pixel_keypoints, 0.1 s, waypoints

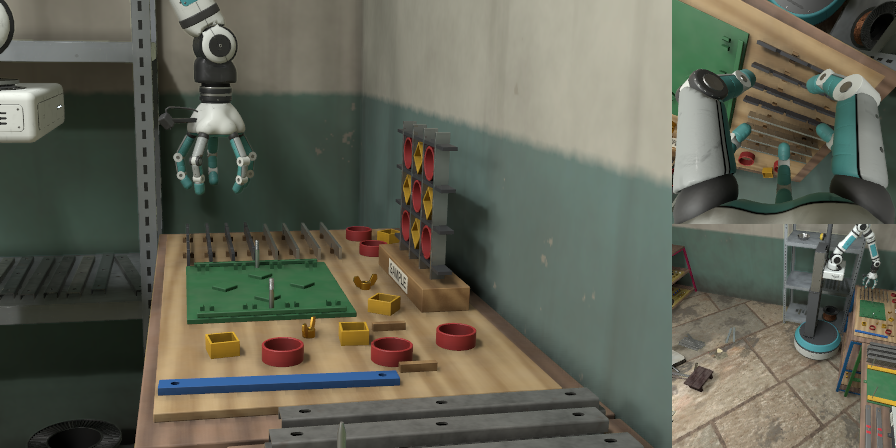R -224 -79 1572, -1 98 20, 36 -18 91, 97, tips 0 -62 147, 51 -17 147, 31 43 147, -31 43 147, -51 -17 147. Base. Camera 414, 1 -98 -21

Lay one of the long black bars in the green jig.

R358391539344487557375478523t500522500i481506500m488484500r512484500l519506500 B500500500
